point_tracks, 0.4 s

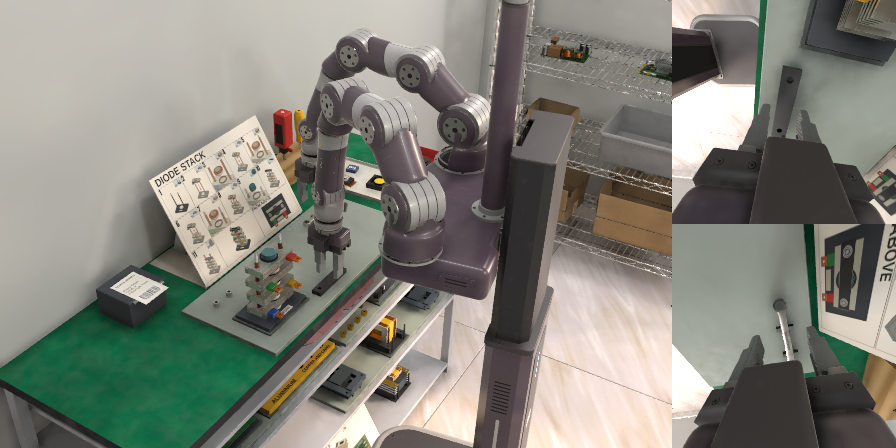R -59 -63 2358, 0 84 55, -83 -31 46, 63. L -16 111 2137, 1 84 55, -84 -29 45, 39. Base. Camera 1324, 0 -83 -55
0: (312.8, 161.2, 2.293)
1: (325.9, 204.3, 2.339)
2: (300.9, 195.3, 2.378)
10: (327.9, 227.5, 2.071)
11: (318.5, 264.4, 2.150)
12: (338.8, 271.9, 2.123)
base: (0.000, 0.000, 0.000)

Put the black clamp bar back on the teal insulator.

0: (312.8, 161.2, 2.293)
1: (325.9, 204.3, 2.339)
2: (300.9, 195.4, 2.378)
10: (328.4, 236.5, 2.086)
11: (318.6, 272.7, 2.165)
12: (338.7, 280.4, 2.138)
